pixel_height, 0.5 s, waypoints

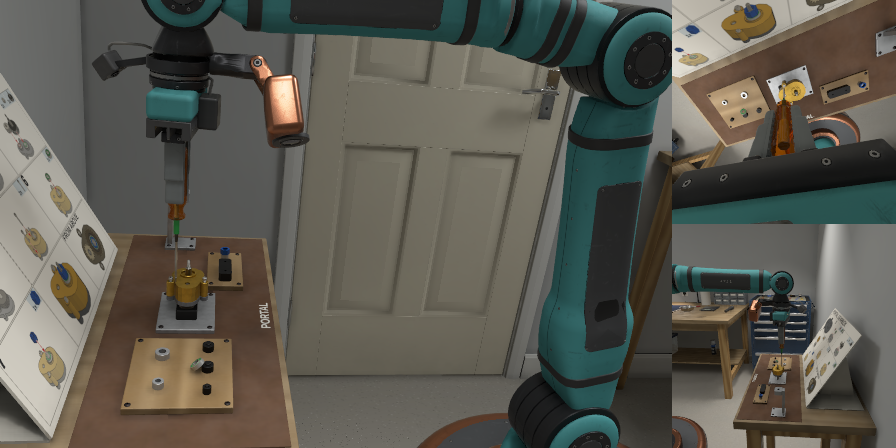R -159 260 725, 0 100 0, -3 0 100, 19. Camera 433, 4 36 93, 99 -11 0

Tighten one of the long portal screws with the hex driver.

R176187174500500500481
